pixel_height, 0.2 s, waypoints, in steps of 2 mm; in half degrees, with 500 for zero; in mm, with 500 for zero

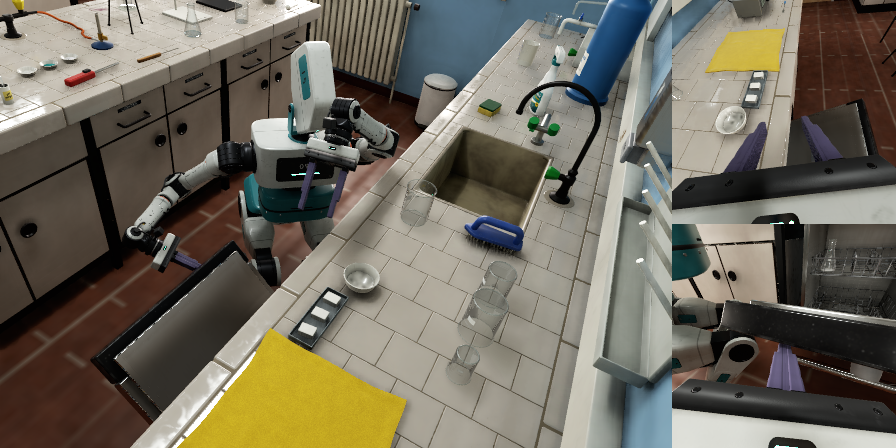R -318 1262 1181, 90 43 -7, -17 18 -97, 0. L 38 739 926, -20 71 -68, -96 0 28, 64. Camera 1766, 8 64 76, 99 -12 0

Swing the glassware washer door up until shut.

R210266276498498494500 L315208514500500500500
